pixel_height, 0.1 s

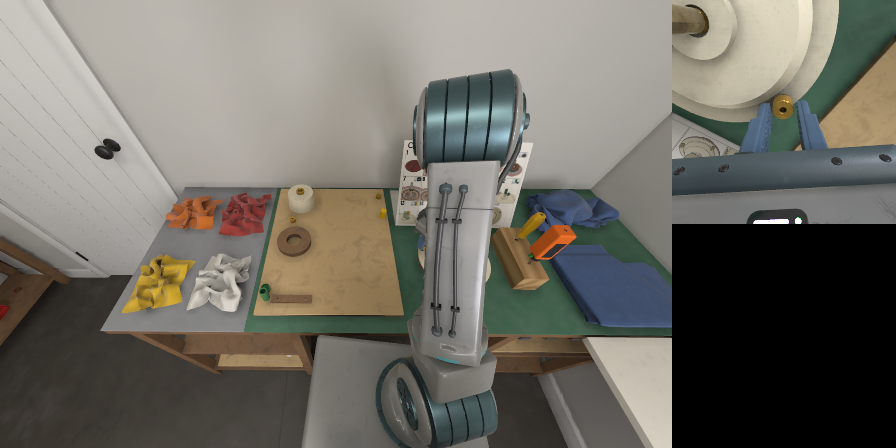R 275 627 447, 0 100 0, -78 0 -62, 26. Base. Camera 717, 0 77 64, 100 0 0

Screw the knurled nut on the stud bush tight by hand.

R424242089500468500500 B500500500
